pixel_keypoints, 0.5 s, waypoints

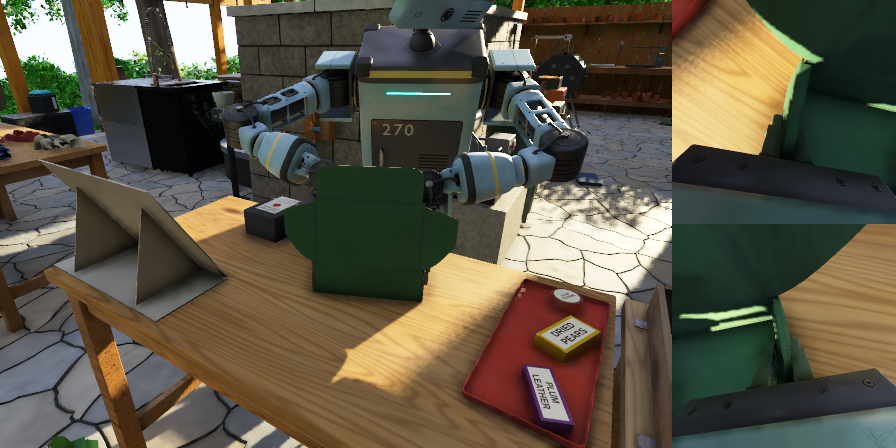R -34 96 928, -7 100 -5, -99 -7 14, 19. L 189 123 903, -7 100 -2, -99 -6 16, 9. Base. Camera 511, -1 -91 -42

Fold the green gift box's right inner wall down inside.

R487494508491571510478570509 L586506504578584502588586504 B500500500
